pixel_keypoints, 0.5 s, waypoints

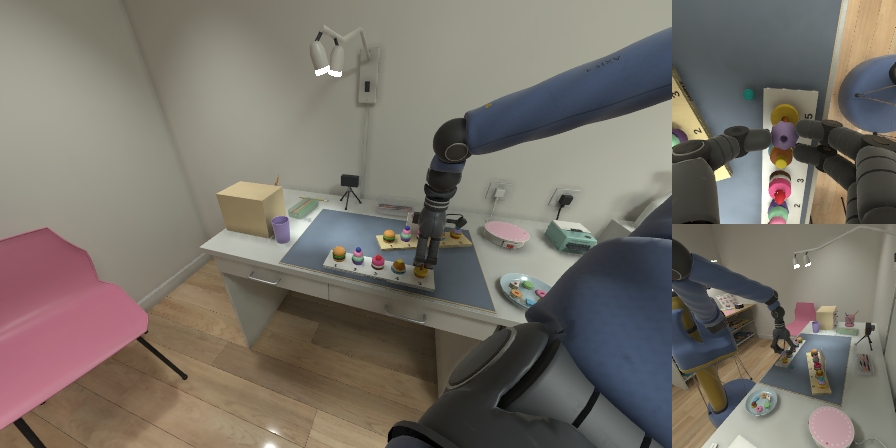R 264 106 689, 0 85 52, -31 49 -81, 24, tips 0 -25 159, 15 22 161, -15 21 160. Base. Head -37 31. Camera 533, 0 -86 -52

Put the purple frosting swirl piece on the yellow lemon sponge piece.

R594504502585549493585558510t500502499i500497499m500498499 B500500500 E501501
